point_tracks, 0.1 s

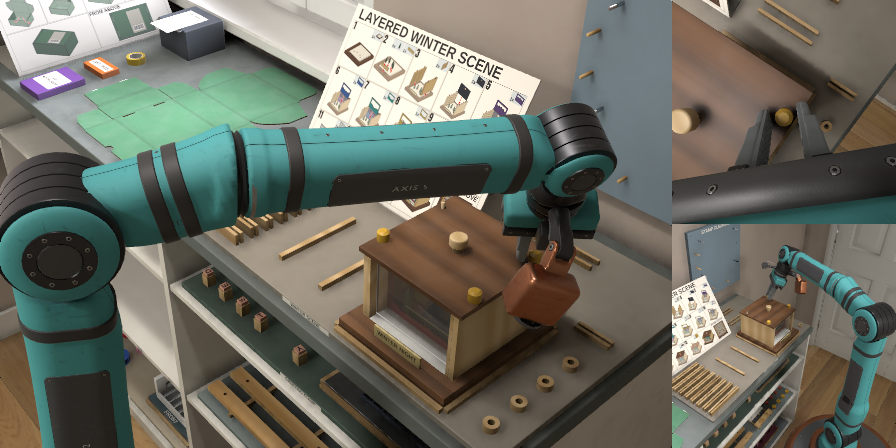R 267 37 1151, 3 53 85, 100 4 -6, 28. Base. Camera 875, -1 -81 -58
0: (551.7, 200.7, 1.050)
1: (517.4, 249.9, 1.153)
2: (553.7, 251.5, 1.150)
base: (0.000, 0.000, 0.000)

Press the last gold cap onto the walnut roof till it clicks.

0: (555.8, 188.9, 1.042)
1: (520.2, 239.5, 1.145)
2: (556.7, 241.0, 1.142)
